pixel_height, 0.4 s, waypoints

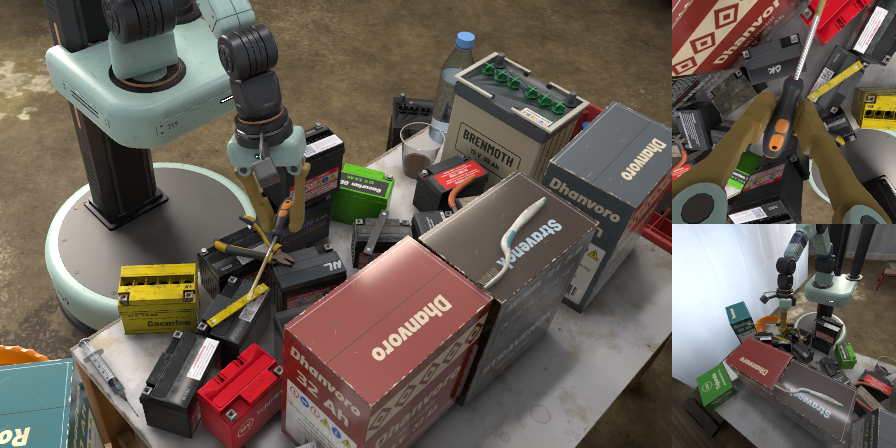R -24 652 638, 20 96 -21, -96 23 15, 19. Camera 915, 5 72 70, 100 -7 0

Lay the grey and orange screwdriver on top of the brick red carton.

R358231281501549474495
